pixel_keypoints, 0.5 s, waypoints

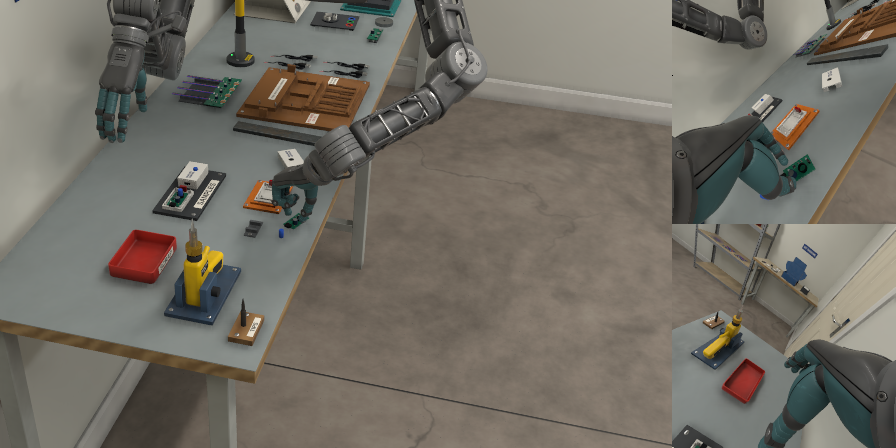R -379 -191 1690, -4 82 57, -22 55 -80, 96, tips 15 -12 123, 21 106 124, 4 106 125, -13 107 122. L -82 -22 1838, -7 81 58, 81 39 -44, 10, tips 15 -29 125, 15 -64 126, 6 -43 74, -10 -40 66. Base. Camera 1869, 4 -82 -57

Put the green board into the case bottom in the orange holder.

R290256500 L461413504463492505454485503t500500500i500500500m500500500r500500500 B500500500
